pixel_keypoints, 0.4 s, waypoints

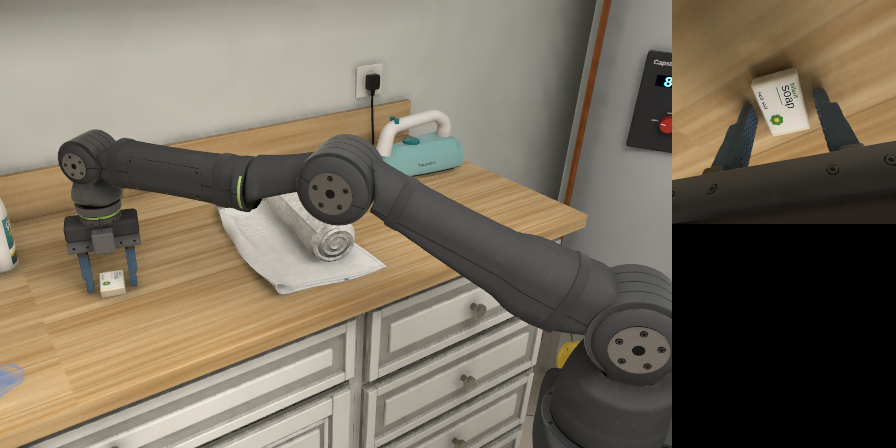R -378 97 1064, -1 89 46, 95 -14 29, 58. Camera 595, 1 -89 -46

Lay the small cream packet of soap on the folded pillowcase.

R266490500254590500298580499
